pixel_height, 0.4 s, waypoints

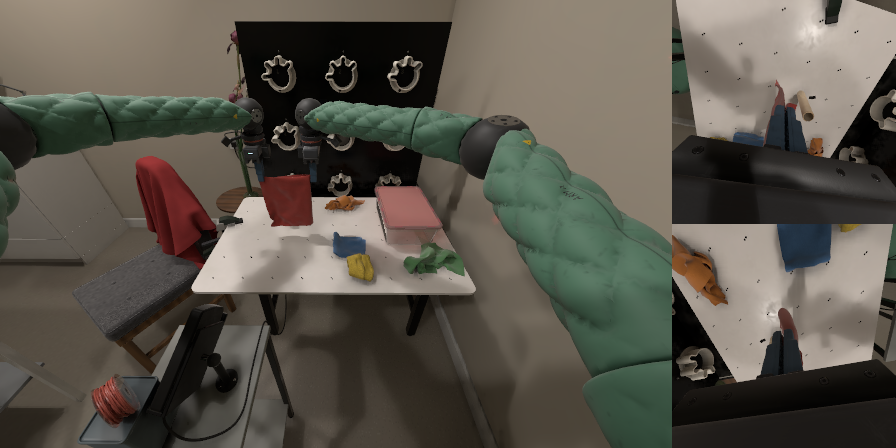R -77 382 783, 0 100 0, 0 0 -100, 2. L -262 381 783, 1 100 0, 0 0 100, 2. Base. Head 2 36. Camera 637, 0 60 80, 100 0 0

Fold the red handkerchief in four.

R313177255500500500498 L260176256500500501501 B500500500 E496495
